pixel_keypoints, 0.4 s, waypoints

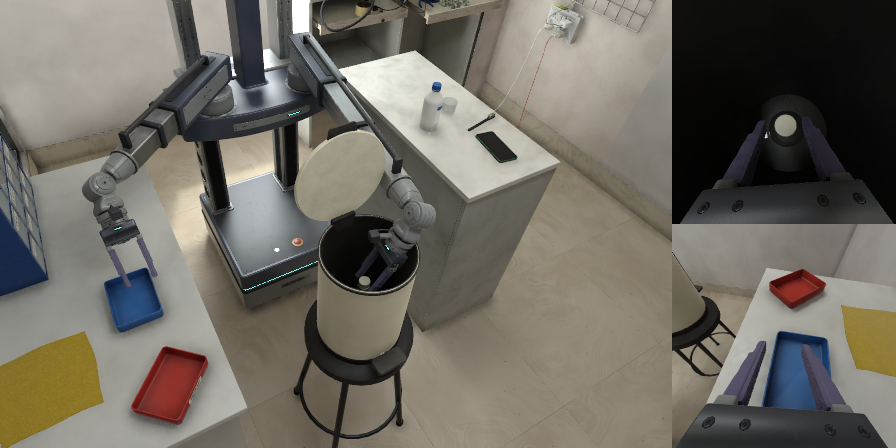R -472 130 1138, 41 91 2, -83 38 -40, 52. L 77 152 1227, -50 73 47, -41 -68 61, 52. Camera 1028, 4 -68 -73

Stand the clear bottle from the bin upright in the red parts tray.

R285511500320569500290588500 L555537499524574490533594503
